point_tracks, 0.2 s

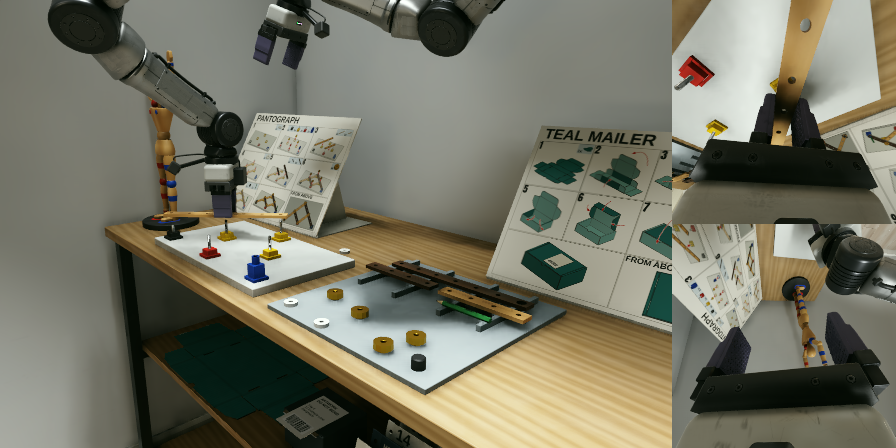R -128 -359 1139, -34 86 37, -50 16 -85, 94. L -239 -30 1127, 1 97 26, 8 -26 96, 23. Camera 336, -1 -97 -25
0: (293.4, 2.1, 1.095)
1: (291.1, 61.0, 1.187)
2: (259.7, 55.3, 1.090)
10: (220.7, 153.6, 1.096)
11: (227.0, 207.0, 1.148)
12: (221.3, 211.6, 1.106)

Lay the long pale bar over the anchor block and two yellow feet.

0: (293.4, 2.1, 1.095)
1: (291.0, 61.0, 1.187)
2: (259.7, 55.3, 1.090)
10: (220.8, 157.0, 1.098)
11: (225.6, 211.4, 1.138)
12: (223.0, 213.5, 1.119)
